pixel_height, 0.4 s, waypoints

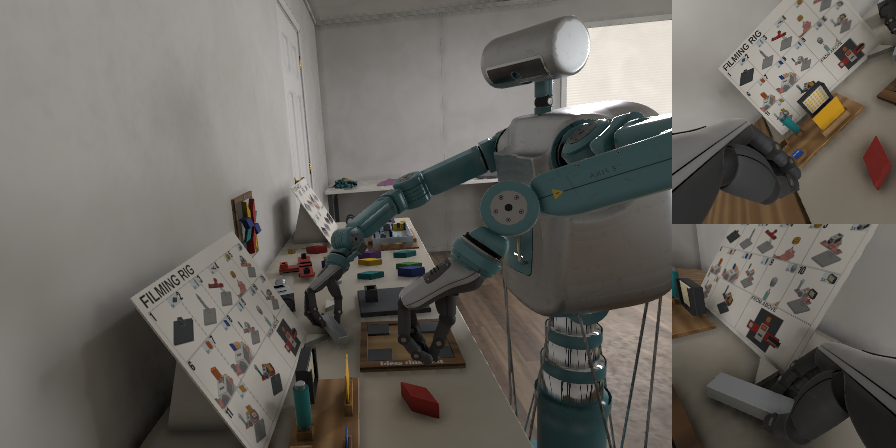R -54 429 989, 16 87 -47, -94 0 -34, 21, tips 15 28 124, 23 63 126, 6 63 125. L 105 301 558, 0 100 0, 100 0 -7, 0, tips 15 -43 124, 24 -52 125, 7 -52 125. Base. Camera 454, -2 19 98, 100 8 0

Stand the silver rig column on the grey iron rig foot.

R327300072510491504485t502520494i499489496m499491496 L429351153t500498499i500502499m500501499 B500500500
